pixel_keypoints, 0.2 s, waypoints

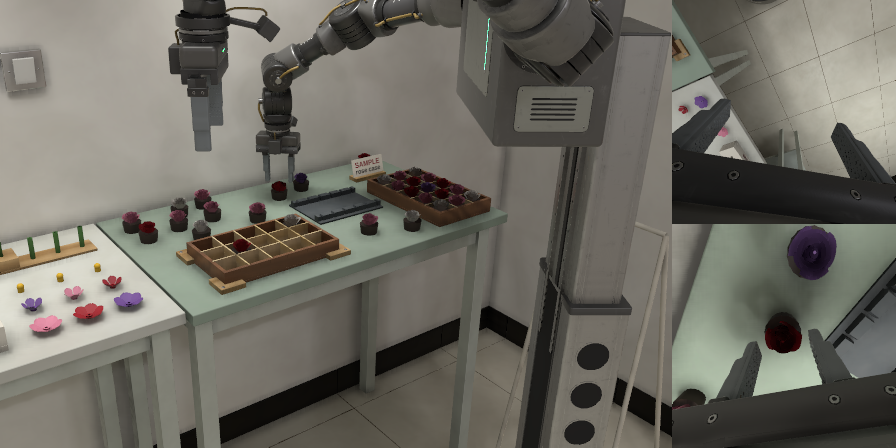R -152 -127 1960, 0 92 40, 99 6 -14, 52. L -173 -130 998, -1 92 40, 2 40 -92, 110. Base. Camera 738, 1 -92 -40

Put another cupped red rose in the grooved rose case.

R441372503431435503455437503 L368224500 B500500500
